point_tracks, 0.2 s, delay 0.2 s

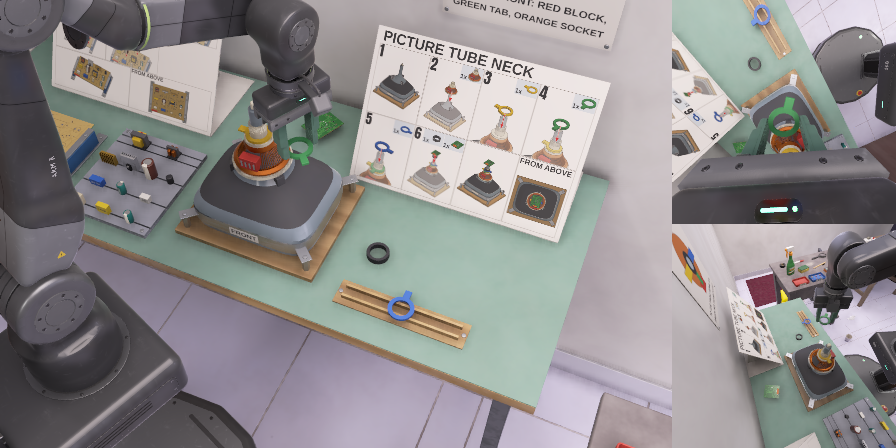R -60 -128 1192, 4 63 78, -80 49 -35, 44. Base. Camera 1878, -4 -62 -78
0: (290.0, 83.0, 1.099)
1: (313.1, 132.8, 1.203)
2: (280.0, 151.0, 1.181)
base: (0.000, 0.000, 0.000)

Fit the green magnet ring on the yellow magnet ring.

0: (259.0, 44.4, 1.113)
1: (284.6, 104.1, 1.207)
2: (250.8, 106.4, 1.207)
